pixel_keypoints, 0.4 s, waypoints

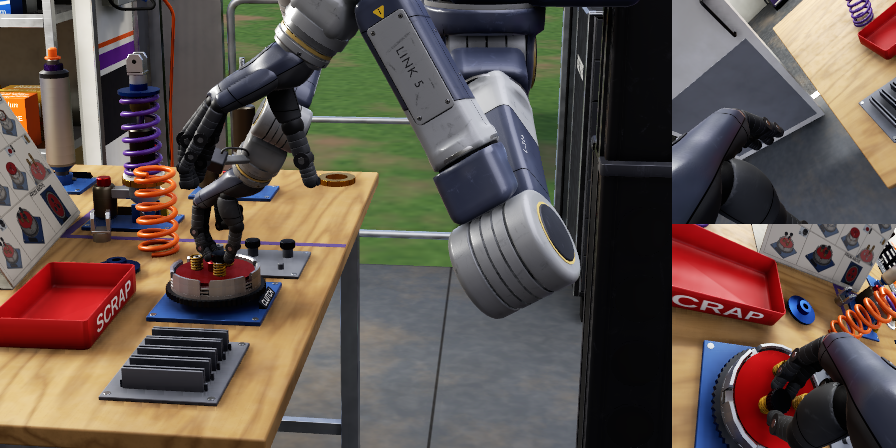R -171 43 1647, 1 96 29, -79 -17 59, 16, tips 14 31 123, 23 63 124, 6 62 124, -10 40 63, -21 40 57. L -84 -49 1121, 1 96 29, 99 3 -14, 96, tips 15 12 123, 21 -106 124, 4 -106 125, -13 -107 122, -28 -104 102. Base. Camera 603, -1 -96 -29

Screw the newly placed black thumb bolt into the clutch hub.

R381423500383545500384538500t504520493i499490497m500492497r500500496l500500497 L412246500 B500500500
